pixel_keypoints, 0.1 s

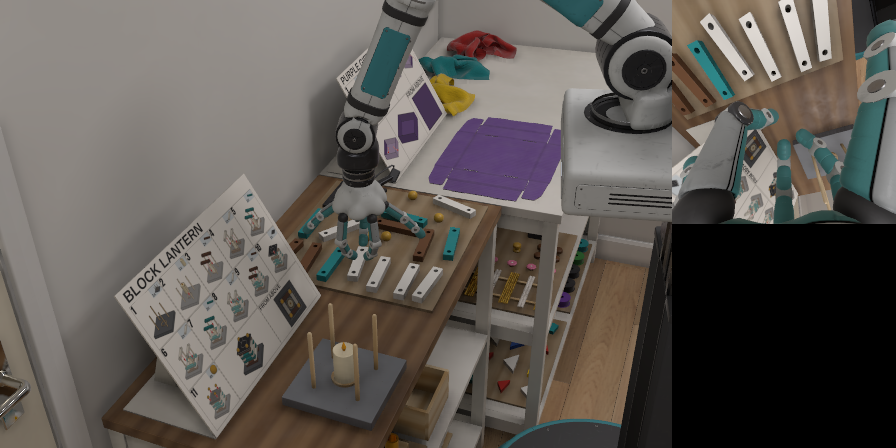R 49 45 1655, 5 85 53, -15 53 -83, 31, tips 0 -24 146, 111 -36 130, 14 19 146, -14 19 146, -112 -37 130. Base. Camera 1074, -5 -84 -54

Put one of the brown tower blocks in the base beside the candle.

R527442531531511529527530533t500501500i502500499m500500501r500500501l499500500 B500500500
